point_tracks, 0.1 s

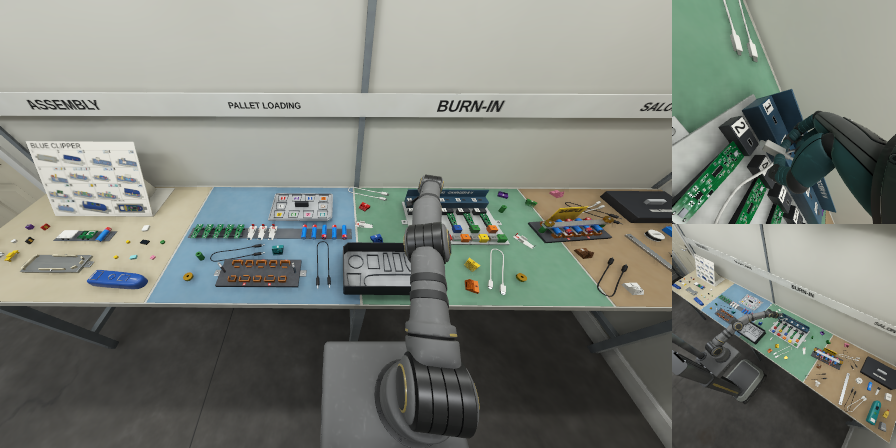R 370 -85 931, 39 62 68, 1 -74 67, 0, tips 15 29 91, 16 46 92, 6 38 53. Base. Head 0 48. Camera 698, 0 -67 -74
0: (420.4, 181.1, 0.849)
1: (424.7, 204.3, 0.924)
2: (423.4, 201.0, 0.938)
3: (0.015, 0.029, 0.091)
4: (0.016, 0.046, 0.092)
5: (0.006, 0.038, 0.053)
base: (0.000, 0.000, 0.000)
head: (0.000, 0.839)

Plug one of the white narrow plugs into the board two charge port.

0: (419.7, 182.9, 0.855)
1: (424.0, 205.8, 0.931)
2: (422.8, 202.5, 0.944)
3: (0.016, 0.044, 0.083)
4: (0.019, 0.031, 0.080)
